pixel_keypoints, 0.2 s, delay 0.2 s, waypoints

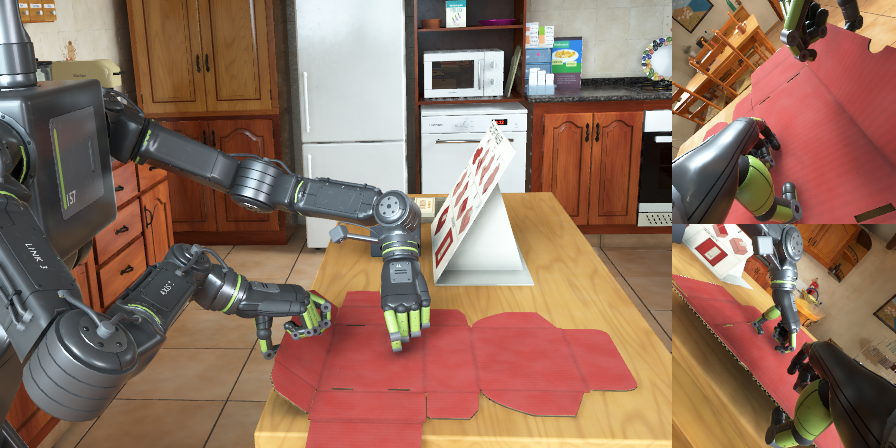R -49 184 1139, 38 86 35, 89 -45 13, 30, tips 16 15 107, 16 77 108, 6 43 74, -10 40 66, -22 39 60. L 98 198 1223, 6 96 26, 4 -26 96, 28, tips 16 -17 107, 16 -77 107, 6 -44 75, -10 -40 66, -21 -39 60. Base. Camera 518, -4 -96 -27

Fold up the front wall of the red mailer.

R478557492486672489516657484t499501499i500500500m500500500l500500500 L555592506556685507557705503t498502501i500499502m500500500r500500501l500500500 B500500500
